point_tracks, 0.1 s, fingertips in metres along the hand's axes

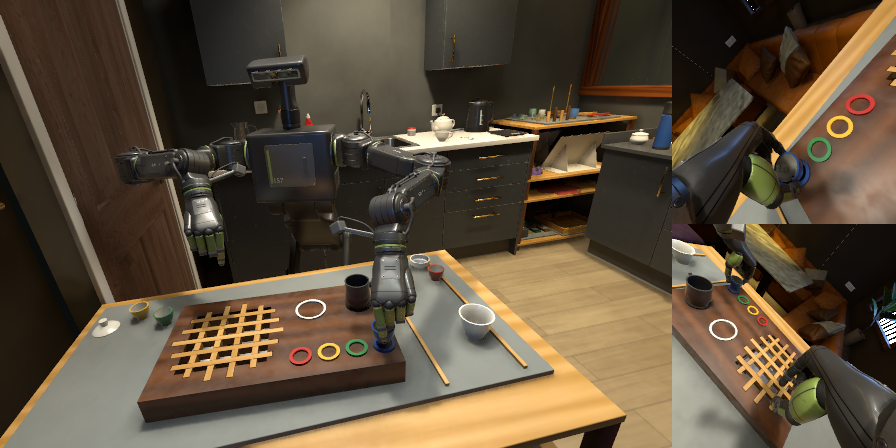R -263 74 751, 7 92 40, 39 34 -86, 7, tips 15 31 124, 16 63 126, 7 43 74, -10 40 66, -22 39 59. L 91 195 625, 8 92 39, 13 -40 91, 24, tips 15 -19 125, 15 -71 126, 6 -45 63, -10 -42 56, -22 -42 51. Base. Camera 536, -7 -92 -39
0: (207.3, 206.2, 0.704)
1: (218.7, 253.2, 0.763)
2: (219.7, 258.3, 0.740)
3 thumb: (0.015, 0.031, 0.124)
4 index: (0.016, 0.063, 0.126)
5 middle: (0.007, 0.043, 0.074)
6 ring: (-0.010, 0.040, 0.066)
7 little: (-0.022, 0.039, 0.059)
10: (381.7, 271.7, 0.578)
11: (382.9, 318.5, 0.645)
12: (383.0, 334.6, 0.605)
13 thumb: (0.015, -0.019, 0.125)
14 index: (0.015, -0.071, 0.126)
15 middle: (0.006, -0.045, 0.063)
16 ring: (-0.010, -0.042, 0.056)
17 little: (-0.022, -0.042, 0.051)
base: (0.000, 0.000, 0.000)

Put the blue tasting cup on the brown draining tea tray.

0: (207.5, 206.2, 0.704)
1: (218.9, 253.2, 0.763)
2: (219.9, 258.2, 0.740)
4 index: (0.015, 0.063, 0.126)
5 middle: (0.007, 0.044, 0.073)
6 ring: (-0.010, 0.041, 0.066)
7 little: (-0.021, 0.039, 0.060)
10: (382.5, 273.2, 0.580)
11: (383.4, 322.8, 0.639)
12: (383.5, 333.2, 0.613)
13 thumb: (0.016, -0.028, 0.123)
14 index: (0.016, -0.061, 0.124)
15 middle: (0.006, -0.044, 0.064)
16 ring: (-0.011, -0.043, 0.056)
